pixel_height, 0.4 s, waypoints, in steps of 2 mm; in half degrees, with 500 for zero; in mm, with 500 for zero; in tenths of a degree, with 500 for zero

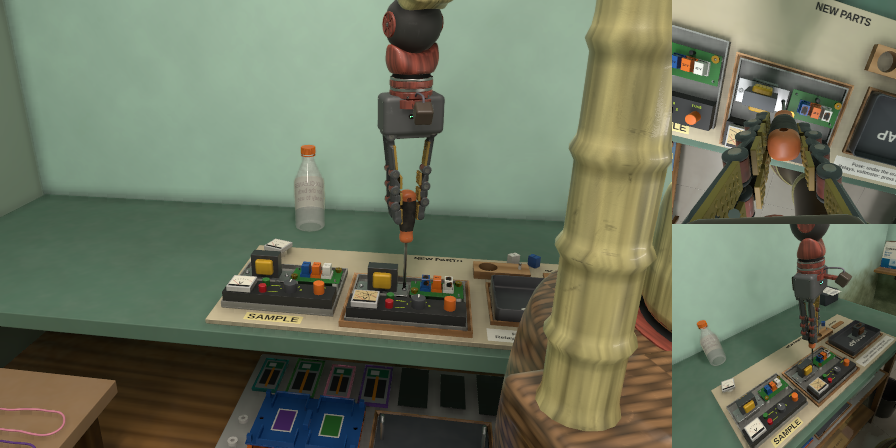R 111 322 874, 1 100 0, 99 -1 14, 26. Base. Camera 1375, 0 37 93, 100 1 0

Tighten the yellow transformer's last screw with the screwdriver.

R406209524501602501491 B501500500
